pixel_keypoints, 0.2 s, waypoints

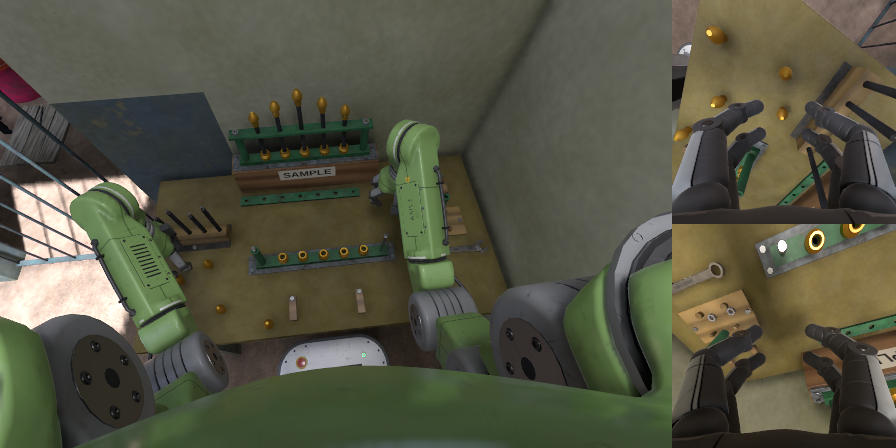R 146 -66 798, 3 31 95, -98 -17 8, 47, tips 19 -31 146, 18 32 146, -18 31 146, -18 -31 146. L -391 85 752, 0 43 90, -57 -74 35, 46, tips 18 31 147, 18 -31 147, -18 -30 147, -18 30 147. Base. Camera 844, 0 -43 -90

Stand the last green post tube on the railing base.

R584422515585456513562451513t500500500i500500500m500500500r500500500 L313522500336537498344564502t500501500i500500500m500500500r500500500 B500500500
